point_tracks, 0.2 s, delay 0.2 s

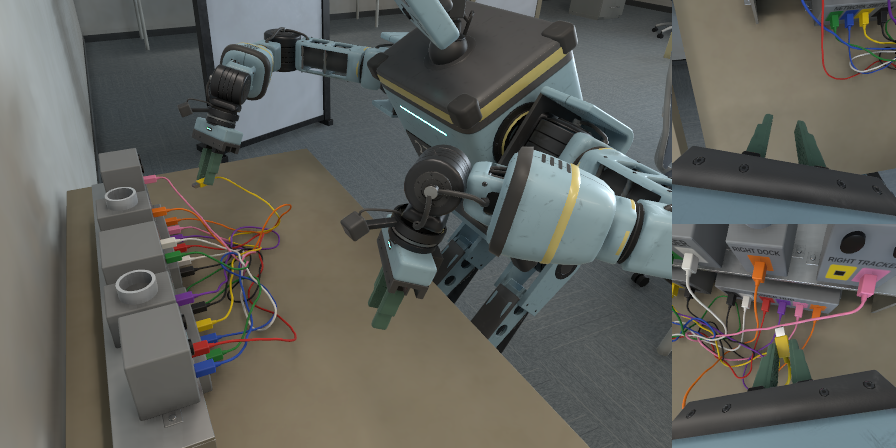R -287 -102 1155, -30 93 19, -73 -36 59, 16. L 60 118 719, -29 82 50, -6 -54 84, 32. Base. Camera 680, 0 -85 -53
0: (219.0, 124.0, 1.132)
1: (209.5, 179.2, 1.145)
2: (200.1, 174.3, 1.166)
10: (410.3, 238.6, 0.659)
11: (376.0, 296.3, 0.740)
12: (380.9, 321.8, 0.697)
base: (0.000, 0.000, 0.000)

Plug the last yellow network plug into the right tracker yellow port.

0: (188.3, 124.3, 1.138)
1: (172.2, 175.9, 1.164)
2: (169.9, 170.9, 1.186)
10: (410.3, 238.9, 0.659)
11: (376.0, 296.5, 0.740)
12: (380.9, 322.0, 0.697)
